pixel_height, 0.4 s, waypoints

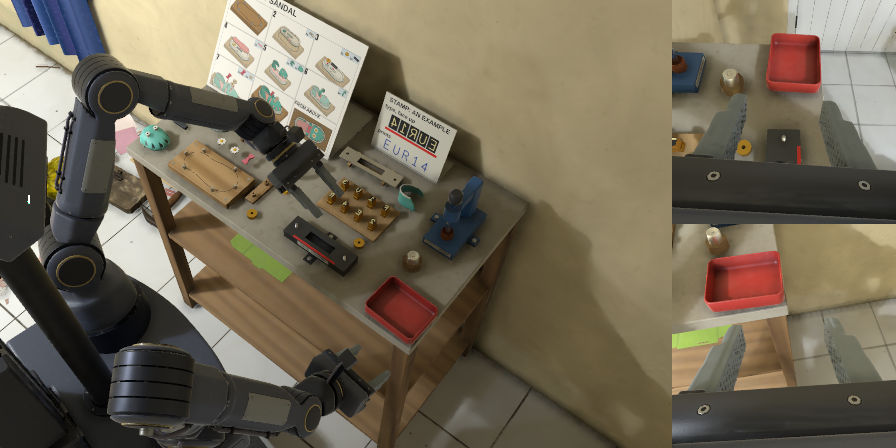R 64 1197 522, 57 56 60, 72 2 -69, 61. L -14 1161 862, 66 52 -54, -65 5 -75, 56. Base. Camera 1354, 0 82 57, 100 0 0

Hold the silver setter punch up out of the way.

R402305141499485499489 L370191197499468503500 B500500500
